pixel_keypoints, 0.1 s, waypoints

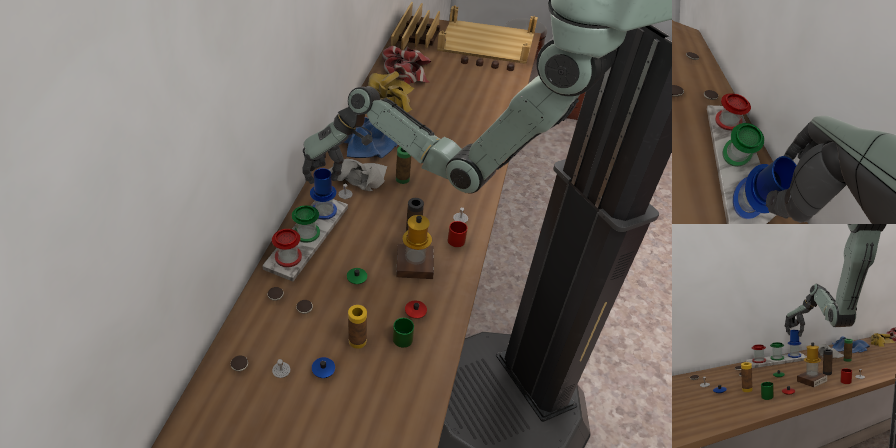R -40 -134 1812, 2 71 70, -98 13 -11, 28, tips 19 23 149, 20 87 150, 8 54 76, -13 52 67. Base. Camera 2180, -3 -71 -70

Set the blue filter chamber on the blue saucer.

R484384505491432504480434505t502521496i503479495m500500500r500499501 B500500500
